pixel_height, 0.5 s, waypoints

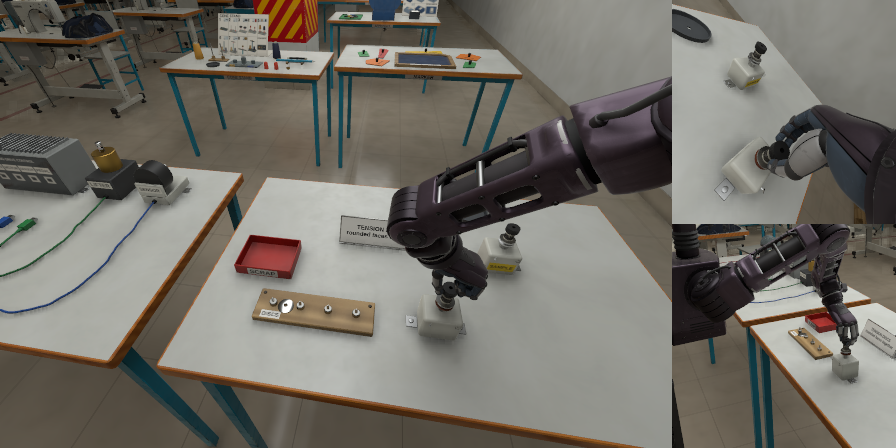R 195 425 308, 0 100 0, 100 0 6, 23, tips 12 21 105, 20 57 105, 5 56 105, -8 33 55, -18 33 50. Base. Camera 545, 0 67 74, 100 0 0

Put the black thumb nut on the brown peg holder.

R450288120499388500483t501508498i500495499m500495498r500501499l500500499 B500500500
